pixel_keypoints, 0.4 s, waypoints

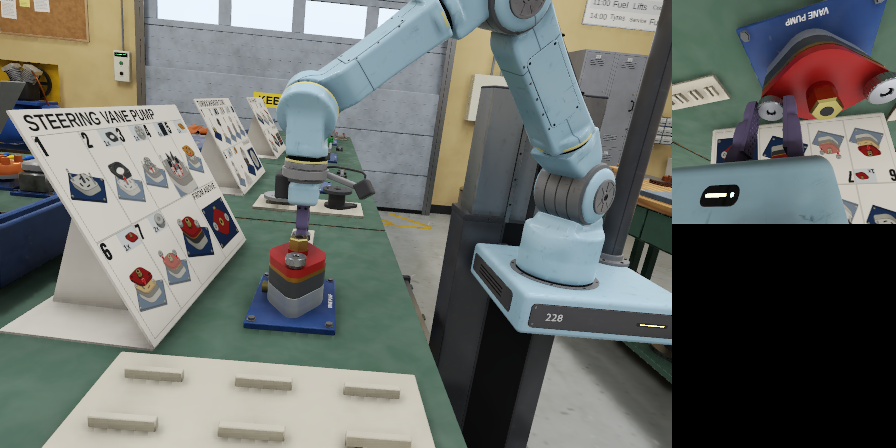R -54 17 691, -8 96 28, -1 27 -96, 27. Camera 312, 9 -96 -28

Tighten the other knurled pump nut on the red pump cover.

R462400509463514485451515533
